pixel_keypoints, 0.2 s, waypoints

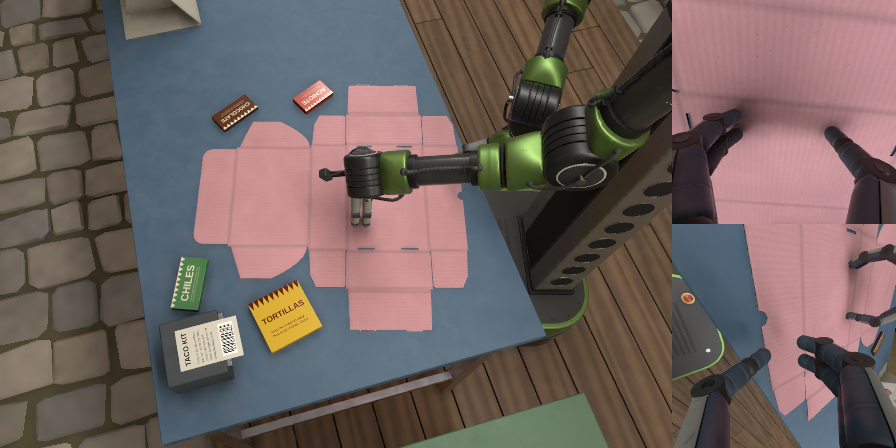R 282 -116 1210, -58 35 74, -82 -25 -52, 28, tips 0 -23 145, 12 22 147, -12 22 147. L 52 -54 1226, 0 43 90, 0 -90 43, 91, tips 0 54 146, 12 -53 147, -12 -53 147. Base. Camera 1105, 0 -43 -90

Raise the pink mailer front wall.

R672388513634429511621420514t500500500i500500499m500500499 L525424509522431509523502508t500500500i500500500m500500500 B500500500
